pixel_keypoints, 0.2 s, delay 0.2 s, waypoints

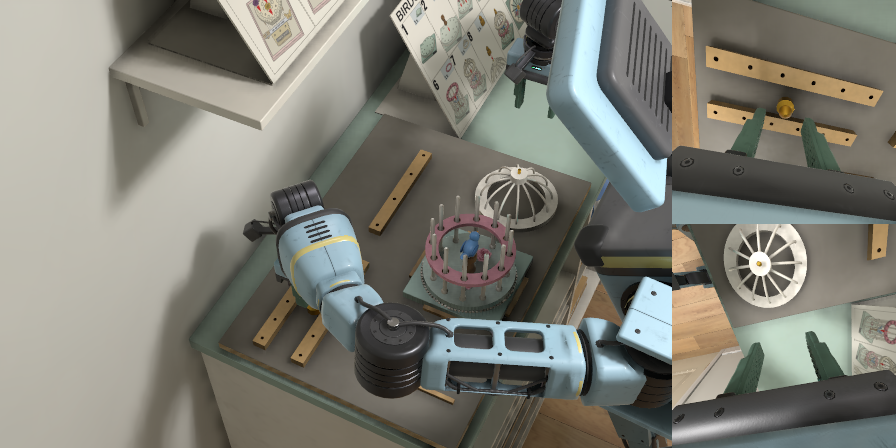R 359 -214 1735, 6 64 77, -87 -34 35, 52. L -43 108 1625, 7 64 76, 48 -69 54, 44. Base. Camera 2196, -6 -64 -77

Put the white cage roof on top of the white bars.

R704245500716330500679313500 L466529501482575501463616501 B499500500
